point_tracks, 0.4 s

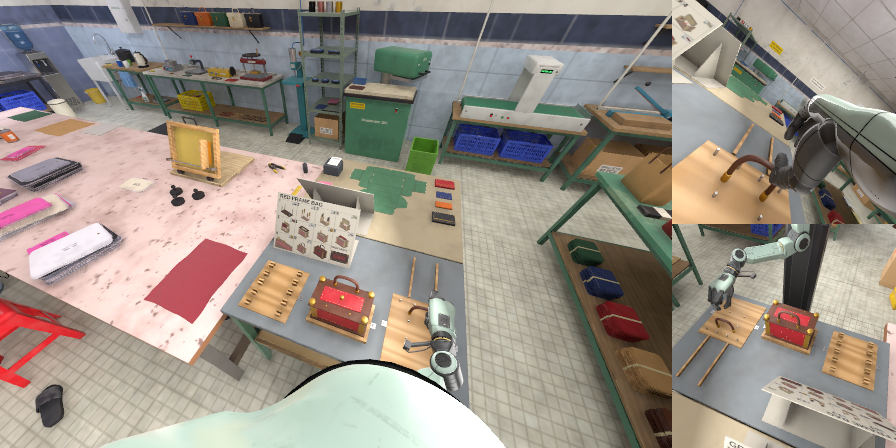R 348 311 832, 19 21 96, 27 -95 15, 15, tips 22 32 129, 23 80 131, 8 52 89, -13 49 80. Base. Head 23 46. Camera 940, 0 -70 -72
0: (436.7, 312.2, 0.717)
1: (427.8, 311.4, 0.829)
2: (429.8, 302.0, 0.834)
3: (0.022, 0.032, 0.129)
4: (0.023, 0.080, 0.131)
5: (0.008, 0.052, 0.089)
6: (-0.013, 0.049, 0.080)
base: (0.000, 0.000, 0.000)
head: (0.401, 0.798)

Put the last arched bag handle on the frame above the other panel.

0: (440.0, 297.5, 0.721)
1: (429.4, 308.0, 0.819)
2: (430.5, 298.4, 0.834)
6: (-0.013, 0.048, 0.079)
